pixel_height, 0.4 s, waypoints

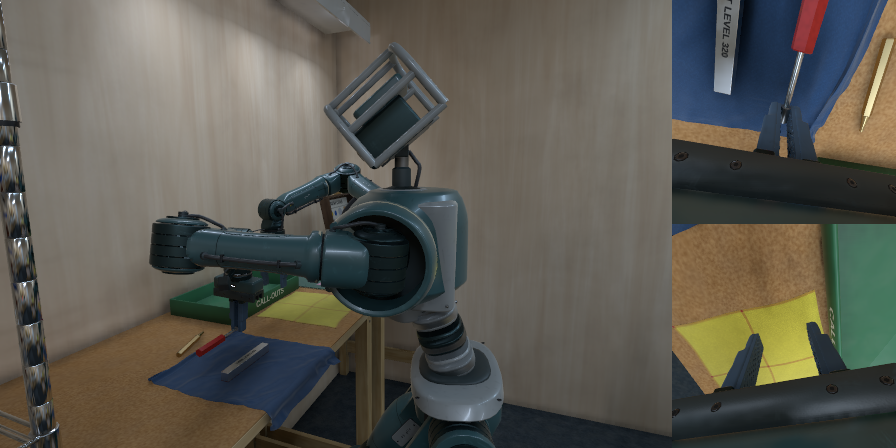R -183 329 1121, -1 100 0, -92 -1 40, 50. L -242 379 928, -6 100 3, -93 -6 36, 9. Base. Camera 434, 0 14 99, 100 2 0

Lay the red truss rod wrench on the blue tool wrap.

R273281106500500500500 L250340023499505499491 B500500500
